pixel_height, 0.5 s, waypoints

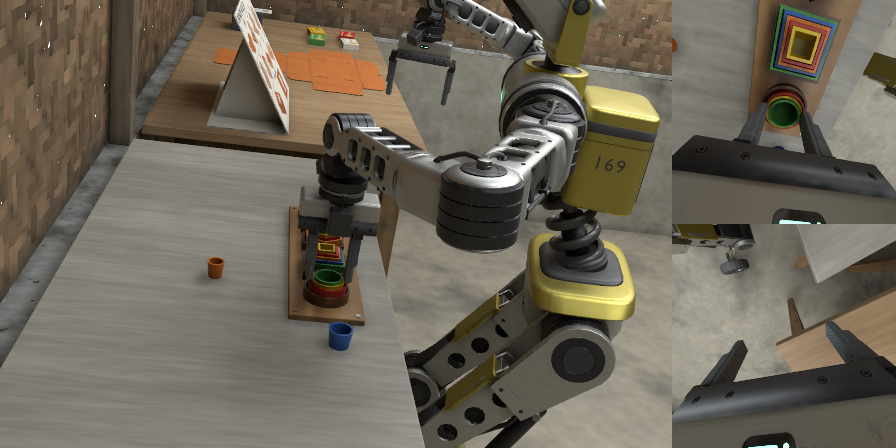R 234 410 1684, 0 100 0, -98 0 22, 110. L 64 528 1029, 0 100 0, 100 0 5, 46. Base. Camera 581, 6 40 91, 99 -14 0

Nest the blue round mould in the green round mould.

R415093171499499500500 L333264072499498500499 B500500500
